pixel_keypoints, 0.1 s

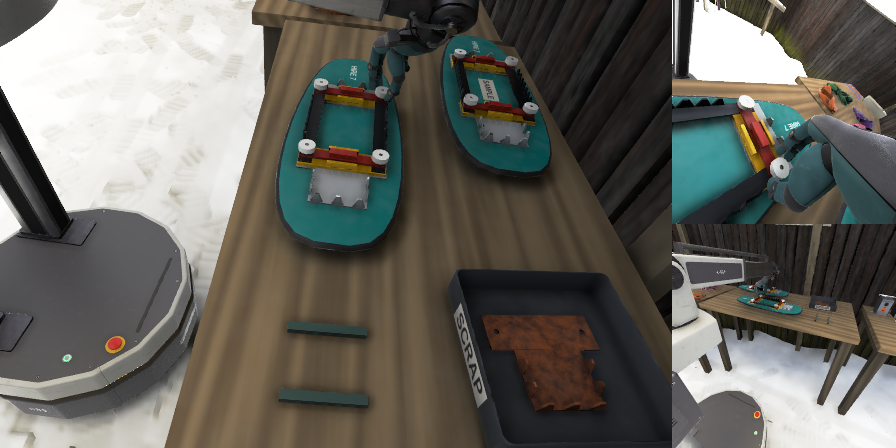R 90 -260 821, -11 67 73, -43 -70 58, 32, tips 15 24 122, 24 71 123, 7 71 123, -9 32 78, -18 32 70. Base. Camera 1338, 10 -67 -73

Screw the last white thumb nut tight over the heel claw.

R558204501551307503540288499t500502500i500497500m500496500r500499499l500500500 B500500500
